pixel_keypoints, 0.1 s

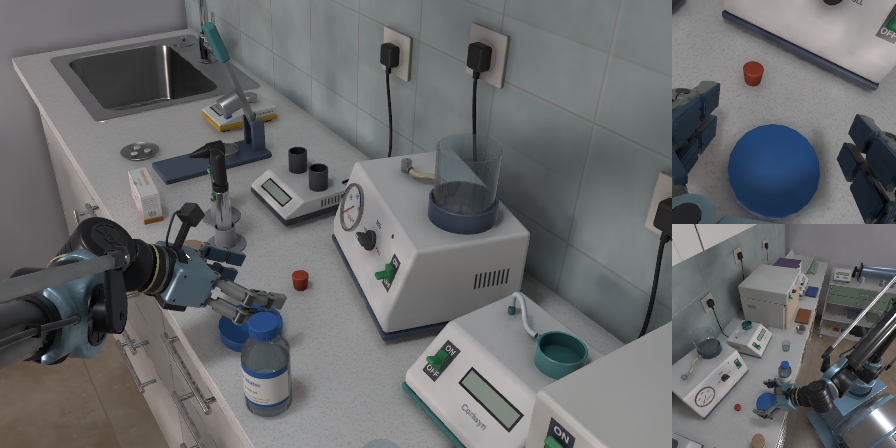R -119 92 1027, 69 20 70, 56 45 -69, 108. Camera 711, 0 -84 -54

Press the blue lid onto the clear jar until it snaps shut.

R340580486392566487432635485
